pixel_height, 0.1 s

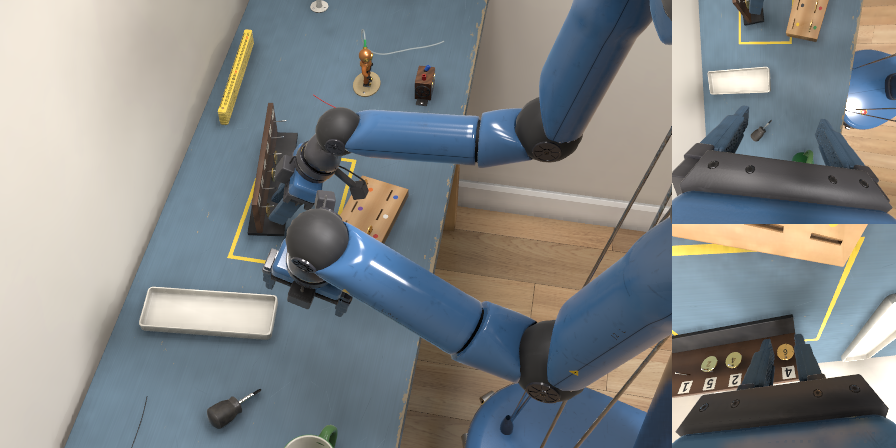R -172 1343 1079, -50 86 3, -7 0 -100, 31. L -107 1174 790, -13 94 31, 92 23 -32, 94. Base. Camera 1401, -5 79 61, 100 6 0

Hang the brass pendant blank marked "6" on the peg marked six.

R274208053 L306290227 B500500500
